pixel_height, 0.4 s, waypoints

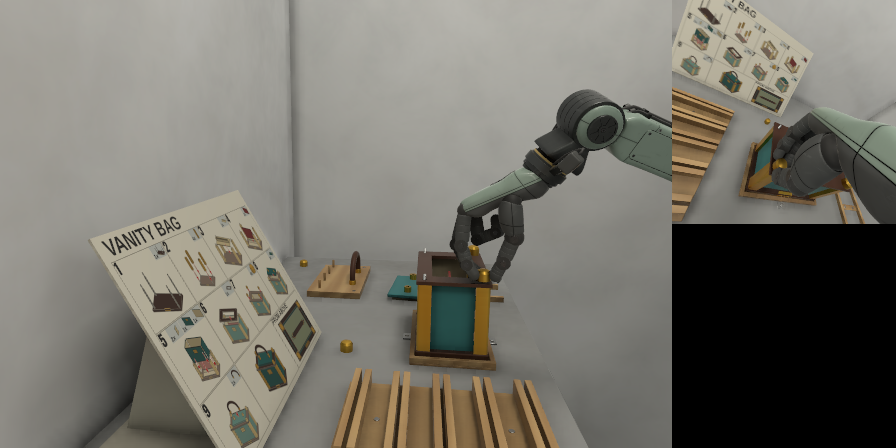R 229 217 774, -3 100 -2, -88 -2 47, 11, tips 19 40 149, 31 70 149, 9 70 150, -14 52 67. Base. Camera 373, 0 18 98, 100 1 0

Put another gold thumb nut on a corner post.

R483269155500567499489t503517495i498490496m499494497r500499500 B500500500
